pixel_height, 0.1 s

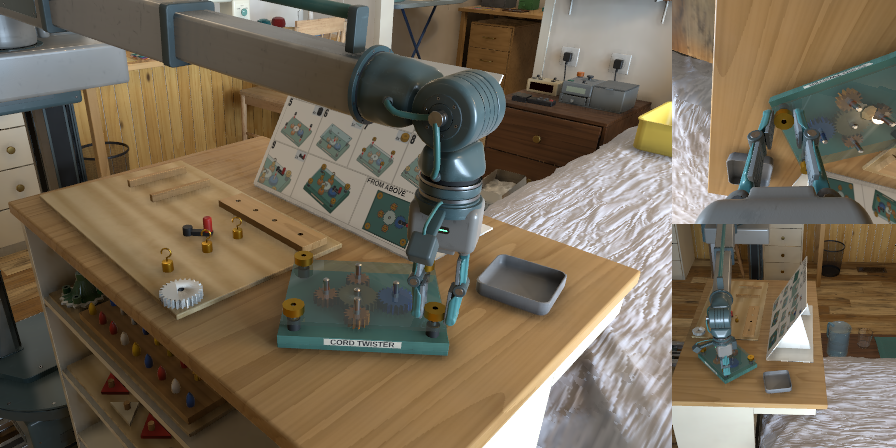R 122 369 538, 0 100 0, -93 0 37, 25. Base. Camera 430, 1 44 90, 100 -2 0

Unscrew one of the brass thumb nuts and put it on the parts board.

R435303062500442499475 B500500500
